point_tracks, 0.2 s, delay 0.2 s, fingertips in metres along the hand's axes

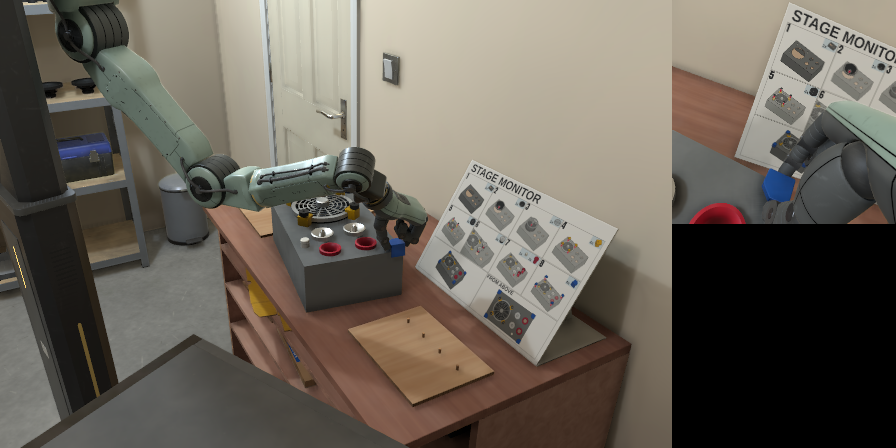R 135 40 1281, -6 76 65, 95 -16 26, 15, tips 20 34 148, 20 82 150, 8 54 76, -13 51 68. Base. Camera 747, -2 -90 -45
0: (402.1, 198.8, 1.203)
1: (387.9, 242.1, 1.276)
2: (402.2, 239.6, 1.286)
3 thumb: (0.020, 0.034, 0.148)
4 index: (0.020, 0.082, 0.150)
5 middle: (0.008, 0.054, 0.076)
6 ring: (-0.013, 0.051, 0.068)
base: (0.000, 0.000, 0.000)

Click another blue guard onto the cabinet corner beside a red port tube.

0: (402.3, 199.0, 1.203)
1: (387.4, 242.3, 1.276)
2: (402.8, 239.6, 1.286)
3 thumb: (0.020, 0.032, 0.148)
4 index: (0.020, 0.083, 0.150)
6 ring: (-0.013, 0.050, 0.068)
